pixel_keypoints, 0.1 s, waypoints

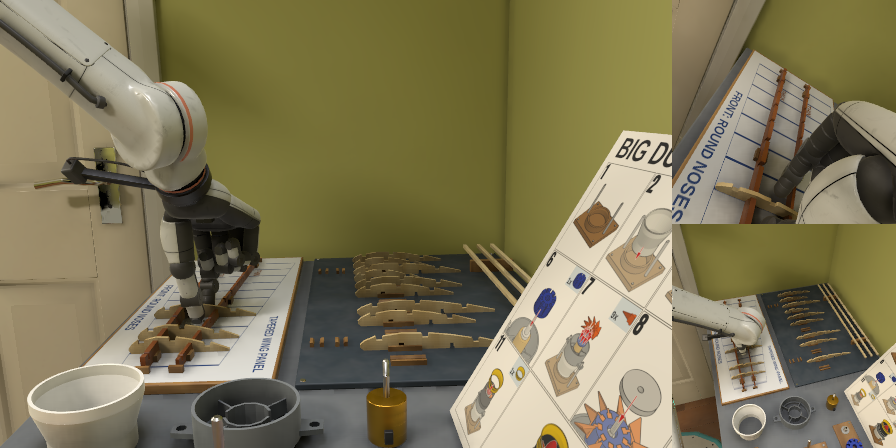R -184 108 836, 1 96 26, 16 -26 95, 11, tips 21 43 176, 22 87 178, 9 62 99, -14 58 89, -31 56 80. Base. Camera 288, -3 -98 -19

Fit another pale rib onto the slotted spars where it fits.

R360475497362608494371594500t500498500i500500500m500500503r500500503l500500501 B500500500
